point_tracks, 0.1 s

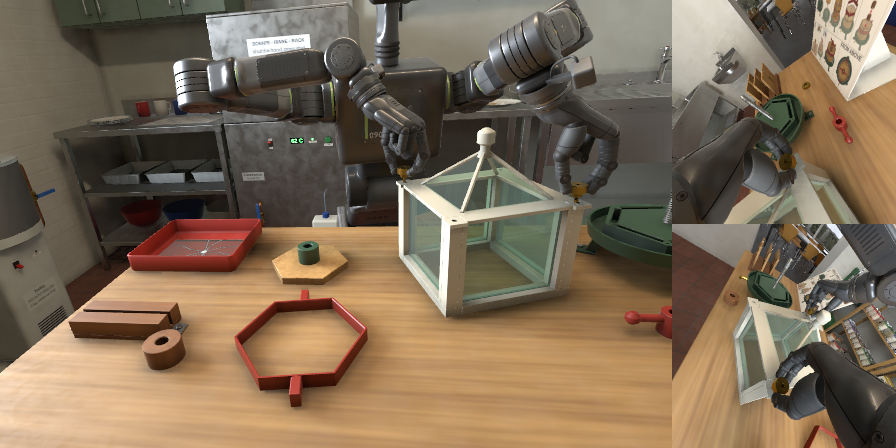R 130 -108 750, 7 92 39, 87 14 -48, 19, tips 15 29 125, 24 64 125, 6 63 125, -10 43 56, -22 42 51. L 369 -60 596, 6 92 40, -99 9 -6, 19, tips 15 -29 124, 23 -63 125, 6 -63 125, -10 -43 56, -22 -42 51. Base. Camera 399, -7 -92 -39
0: (402.8, 101.5, 0.703)
1: (393.3, 166.0, 0.759)
2: (412.8, 167.4, 0.741)
3: (0.015, 0.029, 0.125)
4: (0.024, 0.064, 0.125)
5: (0.006, 0.063, 0.125)
6: (-0.010, 0.043, 0.056)
7: (-0.022, 0.042, 0.051)
10: (593.5, 101.9, 0.548)
11: (565.4, 184.9, 0.595)
12: (589.8, 182.7, 0.597)
13: (0.015, -0.029, 0.124)
14: (0.023, -0.063, 0.125)
15: (0.006, -0.063, 0.125)
16: (-0.010, -0.043, 0.056)
17: (-0.022, -0.042, 0.051)
base: (0.000, 0.000, 0.000)

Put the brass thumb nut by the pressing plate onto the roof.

0: (402.6, 103.8, 0.705)
1: (396.8, 168.2, 0.758)
2: (408.9, 169.1, 0.746)
3: (0.016, 0.043, 0.121)
4: (0.023, 0.059, 0.124)
5: (0.006, 0.055, 0.121)
6: (-0.011, 0.042, 0.057)
7: (-0.021, 0.041, 0.052)
10: (592.6, 104.9, 0.550)
11: (569.3, 187.0, 0.597)
12: (584.4, 185.6, 0.599)
13: (0.015, -0.046, 0.119)
14: (0.022, -0.054, 0.122)
15: (0.005, -0.055, 0.121)
16: (-0.010, -0.042, 0.056)
17: (-0.021, -0.041, 0.052)
